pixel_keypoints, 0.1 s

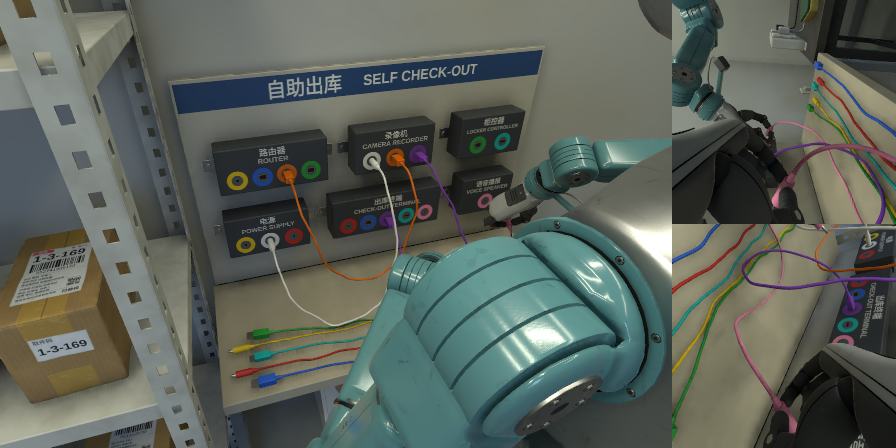R 374 1 916, 33 39 86, -94 17 29, 1, tips 17 35 106, 18 57 108, 7 45 63. L 195 91 792, -9 20 98, -90 40 -17, 1, tips 17 -35 106, 18 -57 108, 7 -45 63. Base. Camera 625, -2 -84 -54

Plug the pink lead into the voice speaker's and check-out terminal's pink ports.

R675459503672496507664498503t500504498i500496498m500499501 L636539532612558527620554525t501491496i502509495m500500500 B500500500
